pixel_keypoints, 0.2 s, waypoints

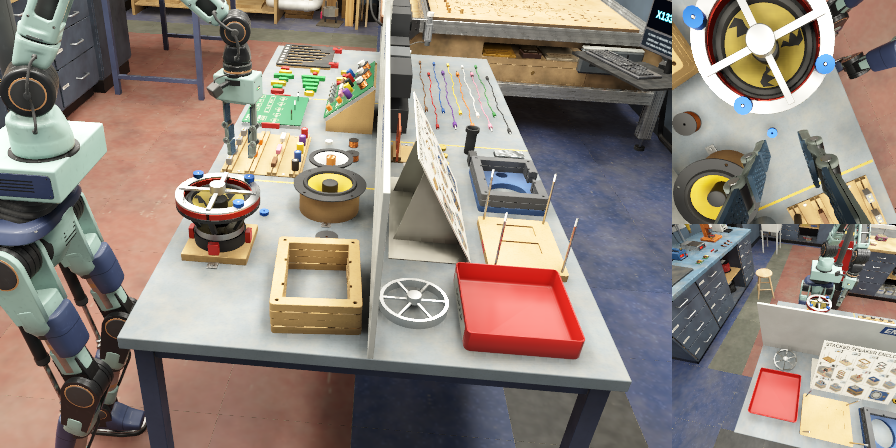R -225 -184 1476, -4 84 54, -96 -17 21, 40. Base. Camera 831, 4 -85 -53

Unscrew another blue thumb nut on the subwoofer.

R379318482392395477373386487 B500500500
